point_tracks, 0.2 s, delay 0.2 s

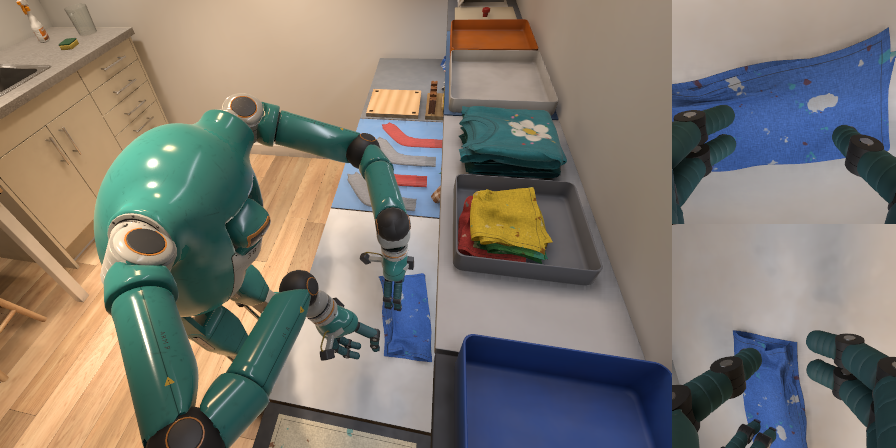R 62 270 817, 56 64 53, -82 30 50, 31, tips 0 -24 145, 12 23 147, -12 24 147. L 156 170 945, 16 72 68, 31 -69 66, 68, tips 0 43 146, 12 -42 147, -12 -42 147. Base. Camera 877, -7 -70 -71
0: (332.6, 319.3, 0.753)
1: (373.5, 345.3, 0.804)
2: (353.6, 348.5, 0.829)
3: (0.000, -0.024, 0.145)
4: (0.012, 0.023, 0.147)
5: (-0.012, 0.024, 0.147)
10: (394.4, 259.1, 0.864)
11: (400.0, 276.6, 0.975)
12: (393.2, 304.7, 0.916)
13: (0.000, 0.043, 0.146)
14: (0.012, -0.042, 0.147)
15: (-0.012, -0.042, 0.147)
base: (0.000, 0.000, 0.000)

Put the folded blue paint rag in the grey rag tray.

0: (333.0, 320.3, 0.738)
1: (373.0, 348.6, 0.789)
2: (352.5, 350.5, 0.815)
3: (0.000, -0.025, 0.146)
10: (404.8, 270.1, 0.862)
11: (403.0, 286.4, 0.976)
12: (402.7, 315.8, 0.913)
14: (0.012, -0.043, 0.147)
